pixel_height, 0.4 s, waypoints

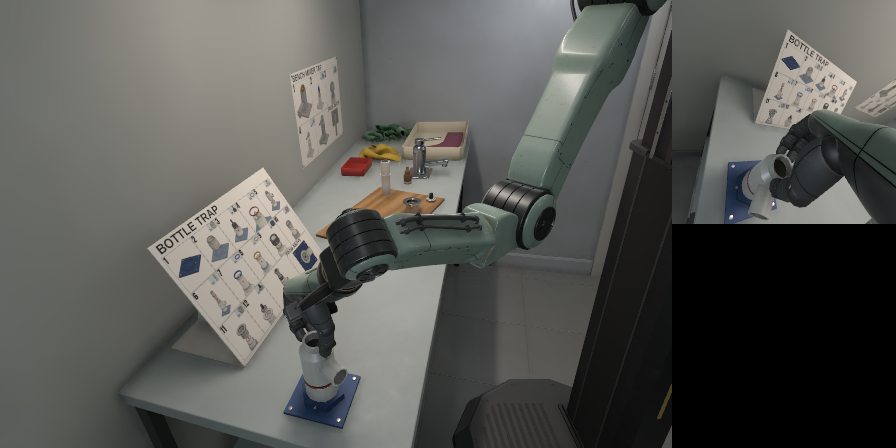R -82 478 504, -1 100 0, -57 0 82, 35, tips 18 29 149, 31 83 149, 8 83 149, -13 50 71. Base. Camera 617, -5 47 88, 100 10 0

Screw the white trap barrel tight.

R314338139500501499484t502510499i500496500m500495499r500501498 B500500500
